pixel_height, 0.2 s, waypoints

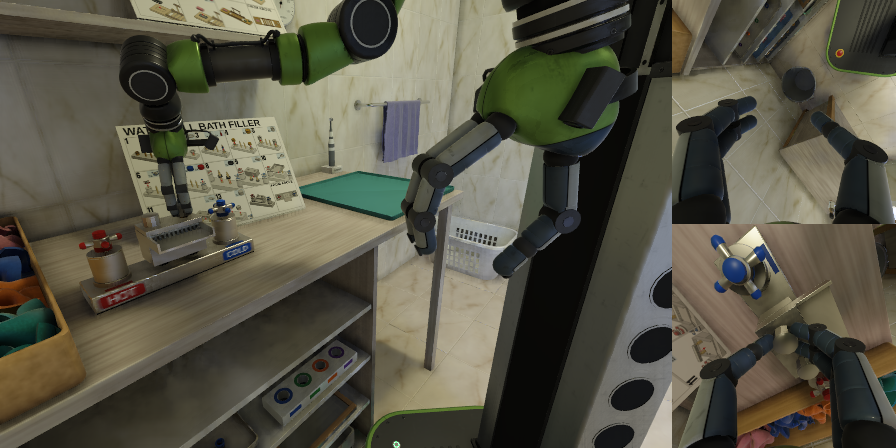R -299 182 584, 2 100 -6, 34 -6 -94, 17, tips 0 -18 144, 12 15 146, -12 16 146. L 103 112 234, -38 93 -2, 93 38 5, 60, tips 0 39 145, 12 -38 146, -12 -38 146. Base. Camera 314, -1 36 93, 100 2 0

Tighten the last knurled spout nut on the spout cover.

R181204131502623500486t500526486i500479491m500478491 L466244202500500500501t500500500i500499500m500499500 B500500500
